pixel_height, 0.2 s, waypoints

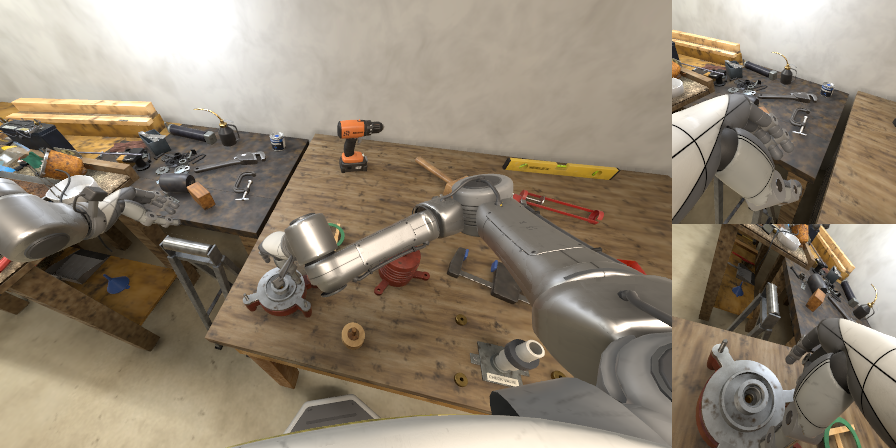R -139 550 321, 0 100 -1, -78 0 62, 62, tips 10 -3 134, 16 104 135, 7 47 80, -11 44 71. L -388 424 398, 54 77 35, 54 0 -84, 34, tips 14 -26 134, 26 -76 135, 7 -76 136, -11 -43 71. Base. Camera 689, 0 76 65, 100 0 0

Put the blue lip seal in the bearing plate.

R295262147500509500487t502510499i500490499m500500500r500500500 L171213265500500500499t500500500i500500500m500500500r500500499 B500500500
